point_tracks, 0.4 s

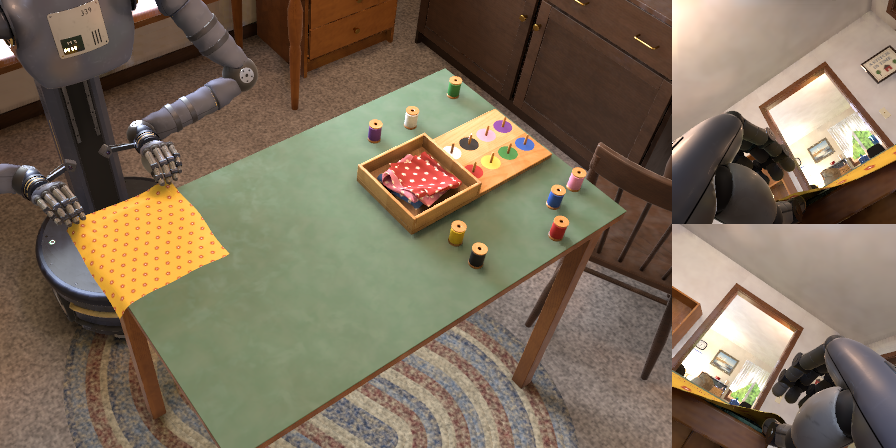R -574 -9 1681, 64 75 -17, 27 -43 -86, 22, tips 15 28 124, 21 64 125, 4 66 125, -13 65 122, -28 67 109. L -406 -95 1769, 42 86 -27, -20 38 90, 23, tips 15 -27 124, 21 -66 125, 4 -64 125, -13 -64 122, -28 -67 109. Base. Camera 1310, 4 -66 -75
0: (46.9, 179.2, 1.701)
1: (78.2, 223.0, 1.699)
2: (77.8, 214.8, 1.663)
3: (0.015, 0.028, 0.124)
4: (0.021, 0.064, 0.125)
5: (0.004, 0.066, 0.125)
6: (-0.013, 0.065, 0.122)
7: (-0.028, 0.067, 0.109)
10: (144.2, 140.0, 1.801)
11: (162.4, 186.6, 1.788)
12: (162.3, 178.6, 1.749)
13: (0.015, -0.027, 0.124)
14: (0.021, -0.066, 0.125)
15: (0.004, -0.064, 0.125)
16: (-0.013, -0.064, 0.122)
17: (-0.028, -0.067, 0.109)
base: (0.000, 0.000, 0.000)

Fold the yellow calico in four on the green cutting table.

0: (47.4, 179.9, 1.699)
1: (78.6, 222.6, 1.692)
2: (78.4, 216.8, 1.666)
3: (0.015, 0.034, 0.124)
4: (0.021, 0.058, 0.125)
5: (0.004, 0.059, 0.125)
6: (-0.013, 0.058, 0.122)
7: (-0.028, 0.060, 0.109)
10: (144.9, 140.6, 1.799)
11: (163.2, 186.1, 1.781)
12: (163.1, 180.3, 1.752)
13: (0.015, -0.033, 0.124)
14: (0.021, -0.059, 0.125)
15: (0.004, -0.058, 0.125)
16: (-0.013, -0.058, 0.121)
17: (-0.028, -0.060, 0.109)
